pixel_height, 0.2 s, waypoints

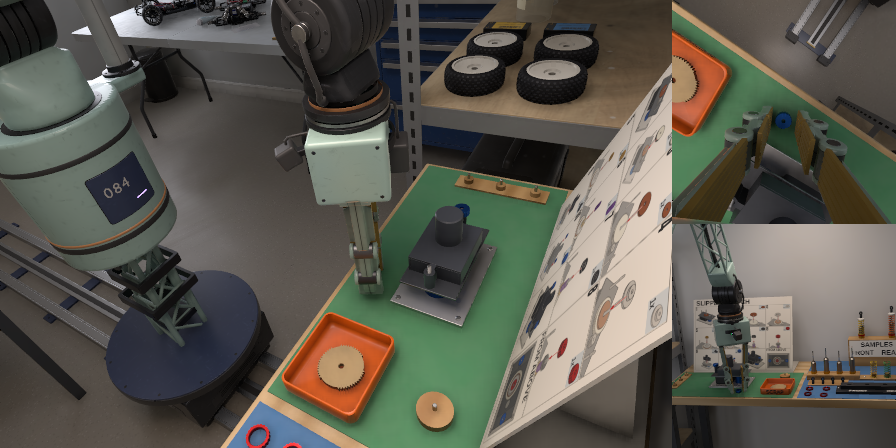R -19 446 419, 0 100 0, 9 0 100, 32. Camera 475, -10 65 76, 99 15 0

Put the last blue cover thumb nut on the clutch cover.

R369268029500500500469
